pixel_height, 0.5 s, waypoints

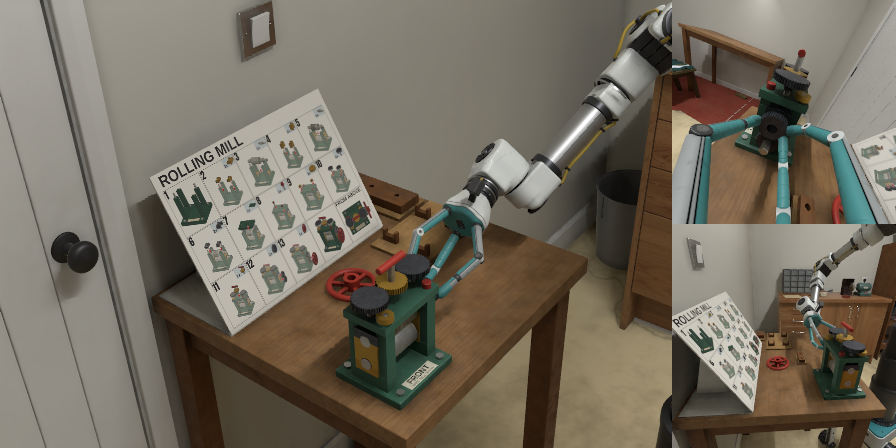R 84 872 1166, -56 30 -77, -77 17 62, 29, tips 0 -45 201, 8 4 200, -8 3 200. Base. Camera 972, -3 54 84, 100 6 0

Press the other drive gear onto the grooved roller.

R415286101500500500485t500520497i497486496m503488497 B500499500
